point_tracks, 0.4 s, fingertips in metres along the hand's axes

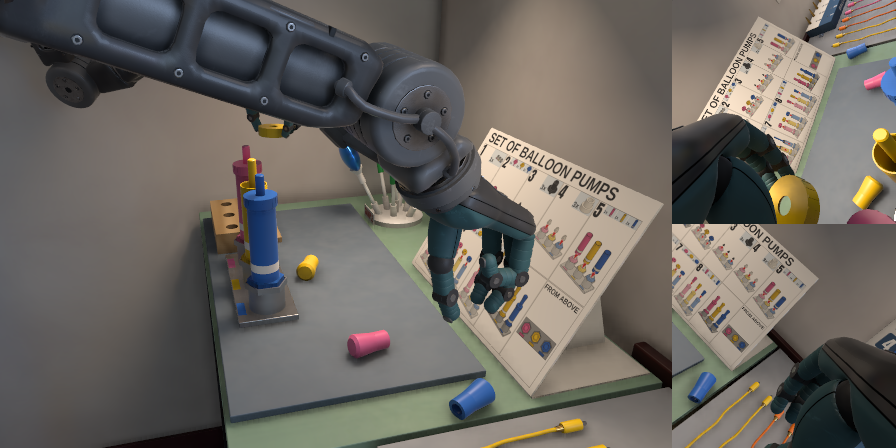R 123 70 541, 0 92 39, 86 -20 48, 26, tips 15 26 125, 24 67 126, 6 68 125, -10 40 66. L -112 -174 1047, 6 84 54, -91 -17 37, 45, tips 15 -16 124, 24 -76 125, 6 -76 125, -10 -43 56. Base. Camera 1285, -1 -92 -38
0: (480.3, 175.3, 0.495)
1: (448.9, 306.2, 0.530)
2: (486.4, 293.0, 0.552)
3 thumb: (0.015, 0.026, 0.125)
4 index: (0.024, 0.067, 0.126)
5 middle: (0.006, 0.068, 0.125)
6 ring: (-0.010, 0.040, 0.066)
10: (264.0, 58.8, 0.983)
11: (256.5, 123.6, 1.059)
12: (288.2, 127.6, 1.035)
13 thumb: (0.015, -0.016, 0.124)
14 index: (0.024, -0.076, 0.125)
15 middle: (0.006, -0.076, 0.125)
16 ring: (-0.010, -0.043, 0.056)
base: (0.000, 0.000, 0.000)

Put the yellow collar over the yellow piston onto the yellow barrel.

0: (480.3, 175.3, 0.495)
1: (449.0, 306.3, 0.530)
2: (486.4, 293.1, 0.552)
4 index: (0.024, 0.068, 0.126)
10: (231.4, 65.0, 0.901)
11: (241.9, 133.3, 0.981)
12: (261.4, 138.2, 0.950)
13 thumb: (0.017, -0.040, 0.119)
14 index: (0.023, -0.063, 0.123)
15 middle: (0.006, -0.064, 0.122)
